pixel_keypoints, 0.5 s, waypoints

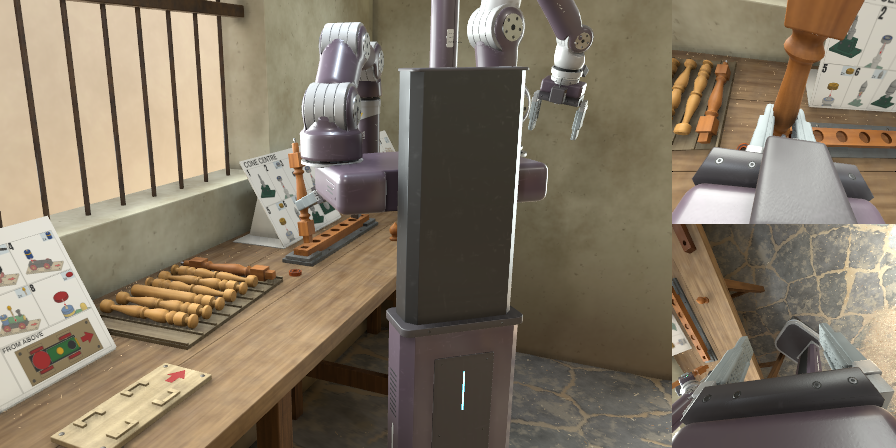R 538 -235 1499, -4 86 50, 83 31 -46, 94. L -87 -56 1676, -75 36 56, 52 -20 83, 28. Base. Camera 1378, -1 -97 -26

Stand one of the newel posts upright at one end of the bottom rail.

R726287500 L526447542492462529488464543 B500500500
